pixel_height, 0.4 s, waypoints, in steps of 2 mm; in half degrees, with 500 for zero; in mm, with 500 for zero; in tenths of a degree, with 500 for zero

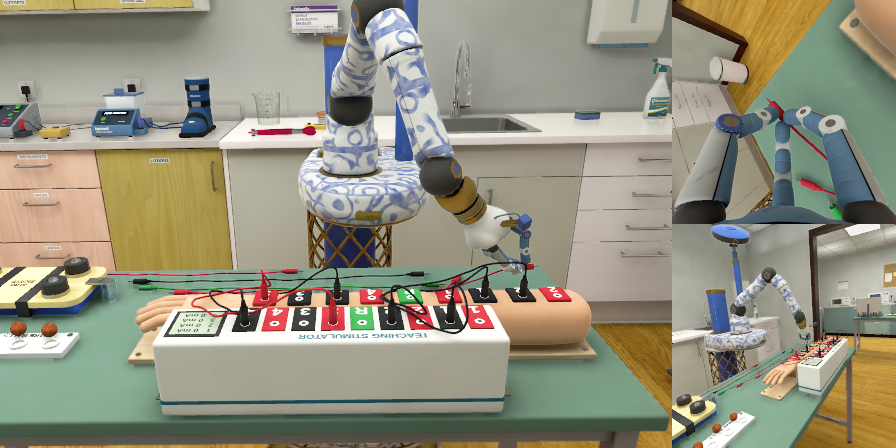R 344 420 920, 65 74 13, -73 67 -16, 6, tips 0 -16 147, 8 3 144, -8 2 143. Base. Camera 1297, -1 34 94, 100 2 0

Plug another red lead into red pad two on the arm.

R523249459490458525494t500500500i492499496m508499496 B500500500
